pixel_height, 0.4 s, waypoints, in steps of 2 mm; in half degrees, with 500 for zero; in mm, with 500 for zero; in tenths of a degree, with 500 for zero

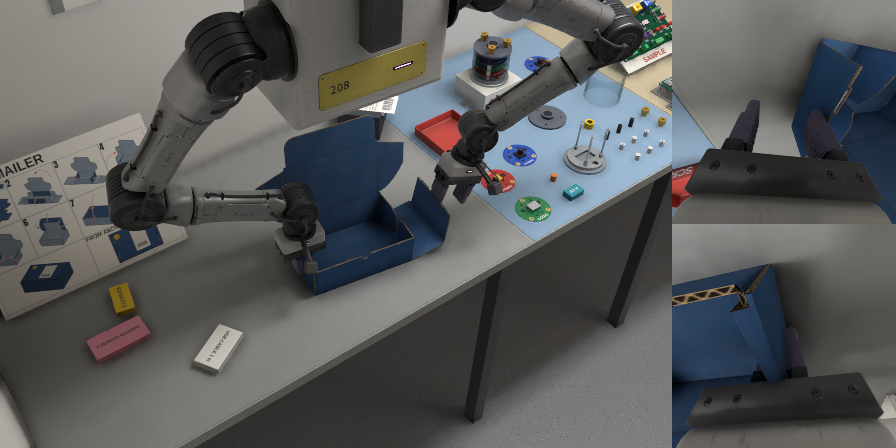R -94 1305 1196, 0 100 0, -90 0 -43, 9. L 233 1254 1353, -30 95 -13, -86 -32 -40, 56. Base. Camera 2151, -1 70 71, 100 2 0

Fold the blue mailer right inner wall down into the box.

R301264422500500500497 L424200453487500527501 B500500500
